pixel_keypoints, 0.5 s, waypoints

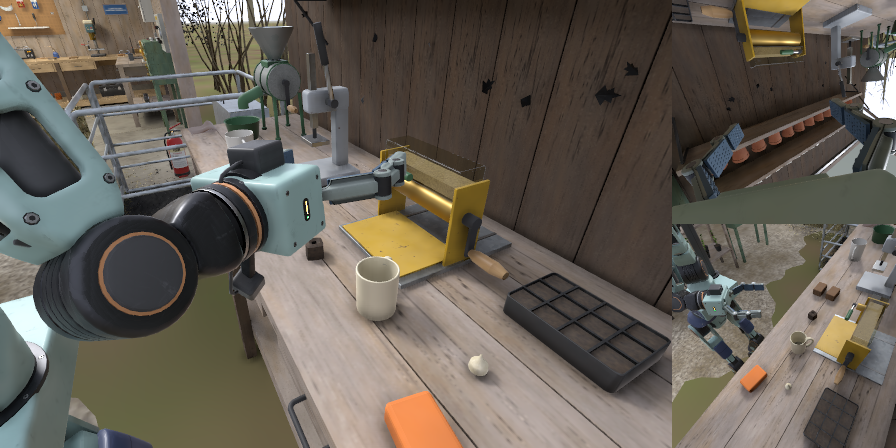R 7 -77 425, 47 -39 79, -88 -12 47, 138. Camera 492, -2 -86 -51

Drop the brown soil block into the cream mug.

R461441569539404627465422541
